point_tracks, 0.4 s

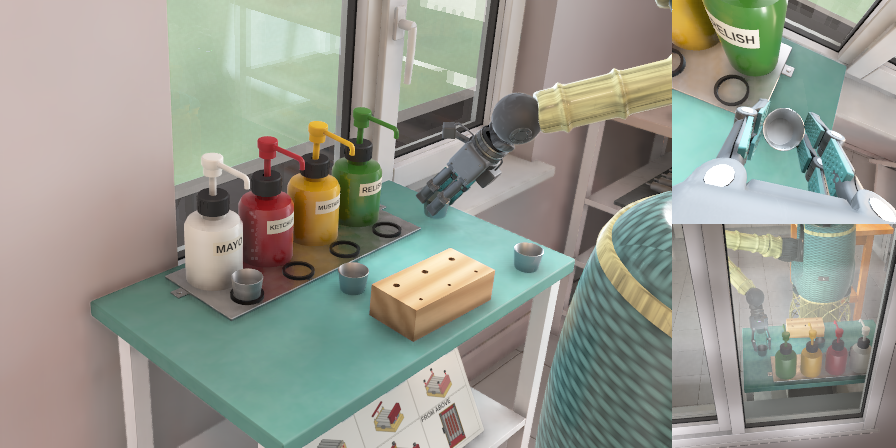R 193 -54 1615, -50 54 68, 61 -34 72, 47. Camera 751, 5 -89 -46
0: (476.8, 156.3, 1.534)
1: (428.3, 199.9, 1.591)
2: (447.0, 188.6, 1.639)

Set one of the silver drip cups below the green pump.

0: (440.8, 157.8, 1.482)
1: (392.3, 202.7, 1.539)
2: (412.3, 191.2, 1.587)
